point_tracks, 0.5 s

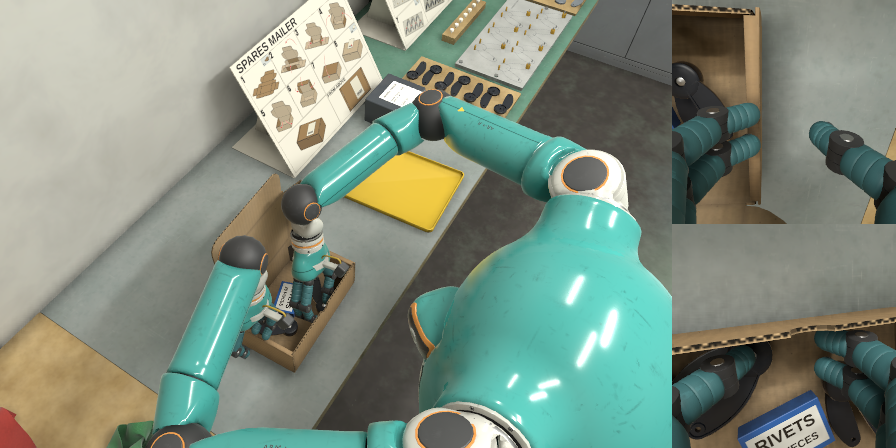R -35 161 1188, 11 83 54, -54 51 -67, 39, tips 0 -28 145, 12 28 146, -12 28 147. L -149 210 1090, -4 67 74, -50 63 -59, 32, tips 0 26 145, 12 -24 146, -12 -23 146. Base. Camera 1881, -1 -61 -79
0: (309.3, 255.9, 1.123)
1: (325.6, 296.3, 1.208)
2: (308.9, 314.3, 1.168)
3: (0.000, -0.028, 0.145)
4: (0.012, 0.028, 0.146)
5: (-0.012, 0.028, 0.147)
10: (247.4, 301.4, 1.001)
11: (243.5, 350.6, 1.074)
12: (260.3, 329.2, 1.105)
13: (0.000, 0.026, 0.145)
14: (0.012, -0.024, 0.146)
15: (-0.012, -0.023, 0.146)
base: (0.000, 0.000, 0.000)

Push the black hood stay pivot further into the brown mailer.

0: (304.5, 254.7, 1.127)
1: (321.3, 294.8, 1.213)
2: (303.6, 313.5, 1.171)
3: (0.000, -0.031, 0.146)
10: (247.1, 303.1, 1.004)
11: (242.5, 353.2, 1.076)
12: (260.4, 330.6, 1.109)
14: (0.012, -0.027, 0.148)
15: (-0.012, -0.027, 0.148)
